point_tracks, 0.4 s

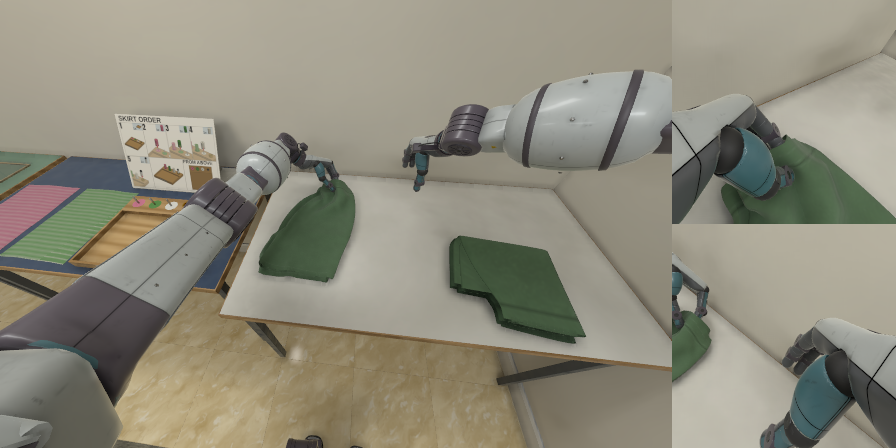R 251 -164 734, -1 58 81, -7 -81 58, 90, tips 21 3 153, 30 113 155, 6 113 155. L -10 -156 946, 46 85 25, -58 50 -64, 0, tips 22 -50 152, 30 -70 155, 6 -68 153. Base. Camera 662, 0 -65 -76
0: (423.7, 140.5, 0.636)
1: (416.4, 184.8, 0.702)
2: (407.3, 161.9, 0.765)
3: (0.021, 0.003, 0.153)
4: (0.030, 0.113, 0.155)
5: (0.006, 0.113, 0.155)
10: (318.9, 160.0, 0.917)
11: (331.1, 187.1, 0.940)
12: (333.9, 185.2, 0.953)
13: (0.022, -0.050, 0.152)
14: (0.030, -0.070, 0.155)
15: (0.006, -0.068, 0.153)
base: (0.000, 0.000, 0.000)

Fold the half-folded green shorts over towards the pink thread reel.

0: (423.5, 140.5, 0.636)
1: (416.4, 184.7, 0.702)
2: (407.2, 161.9, 0.765)
3: (0.022, 0.003, 0.153)
10: (319.0, 159.4, 0.912)
11: (331.1, 186.7, 0.937)
12: (333.9, 184.8, 0.950)
13: (0.024, -0.070, 0.144)
14: (0.029, -0.053, 0.148)
15: (0.007, -0.062, 0.150)
